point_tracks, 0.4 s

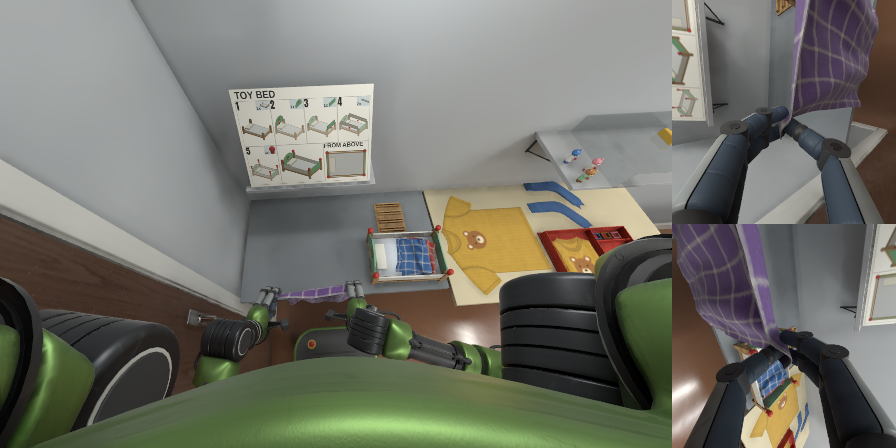R 48 191 724, -7 -40 91, 0 -91 -40, 0, tips 0 -5 146, 12 4 147, -12 5 147. L -181 208 715, 15 -40 90, 2 92 40, 0, tips 0 4 146, 12 -4 147, -12 -5 146. Base. Camera 1063, 0 -47 -88
0: (357.5, 317.2, 0.614)
1: (351.0, 289.5, 0.728)
2: (351.2, 284.1, 0.720)
3: (0.000, -0.005, 0.146)
4: (0.012, 0.004, 0.147)
5: (-0.012, 0.005, 0.147)
10: (255.5, 324.6, 0.606)
11: (274.2, 295.8, 0.719)
12: (273.5, 290.4, 0.711)
13: (0.000, 0.004, 0.146)
14: (0.012, -0.004, 0.147)
15: (-0.012, -0.005, 0.146)
base: (0.000, 0.000, 0.000)

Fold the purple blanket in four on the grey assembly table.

0: (357.5, 316.9, 0.615)
1: (351.1, 289.3, 0.729)
2: (351.3, 283.9, 0.721)
3: (0.000, 0.012, 0.137)
4: (0.012, -0.009, 0.141)
5: (-0.012, -0.010, 0.141)
10: (256.1, 324.3, 0.608)
11: (274.7, 295.6, 0.720)
12: (273.9, 290.2, 0.712)
13: (0.000, -0.013, 0.137)
14: (0.012, 0.011, 0.140)
15: (-0.012, 0.008, 0.141)
